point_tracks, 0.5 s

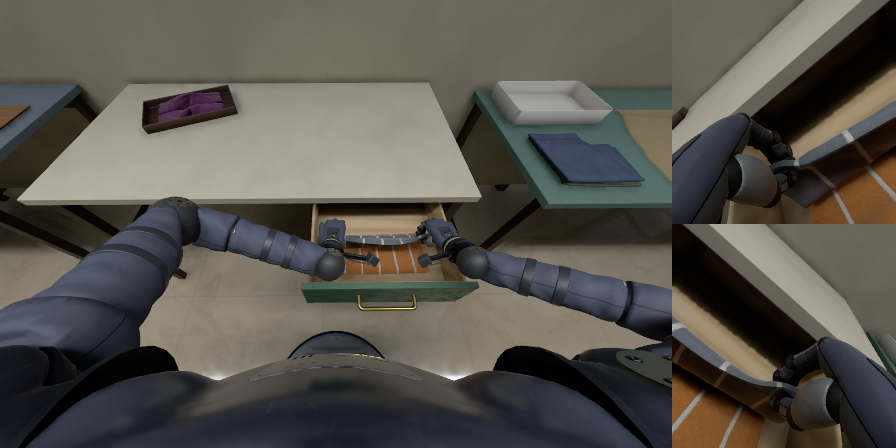R 277 44 718, -3 28 96, -11 -95 28, 0, tips 17 40 124, 26 54 125, 9 56 125, -10 43 56, -22 42 51. L 8 45 717, 2 28 96, -5 96 -28, 0, tips 16 -42 123, 23 -56 125, 7 -55 125, -10 -43 56, -22 -42 51. Base. Head 0 57. Camera 1403, 0 -54 -84
0: (439.7, 226.6, 0.603)
1: (422.3, 239.6, 0.715)
2: (420.9, 233.6, 0.720)
3: (0.017, 0.040, 0.124)
4: (0.026, 0.054, 0.125)
5: (0.009, 0.056, 0.125)
6: (-0.010, 0.043, 0.056)
7: (-0.022, 0.042, 0.051)
10: (337.2, 227.3, 0.602)
11: (337.3, 240.1, 0.714)
12: (337.6, 234.0, 0.720)
13: (0.016, -0.042, 0.123)
14: (0.023, -0.056, 0.125)
15: (0.007, -0.055, 0.125)
16: (-0.010, -0.043, 0.056)
17: (-0.022, -0.042, 0.051)
base: (0.000, 0.000, 0.000)
head: (0.000, 1.001)

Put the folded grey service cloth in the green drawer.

0: (438.6, 237.8, 0.609)
1: (422.3, 251.8, 0.718)
2: (420.8, 245.8, 0.725)
3: (0.019, 0.069, 0.110)
4: (0.021, 0.040, 0.119)
5: (0.005, 0.042, 0.118)
6: (-0.010, 0.042, 0.056)
7: (-0.021, 0.041, 0.051)
10: (337.6, 238.9, 0.609)
11: (337.4, 252.4, 0.718)
12: (337.7, 246.3, 0.725)
13: (0.019, -0.068, 0.110)
14: (0.021, -0.042, 0.119)
15: (0.005, -0.043, 0.118)
17: (-0.021, -0.041, 0.051)
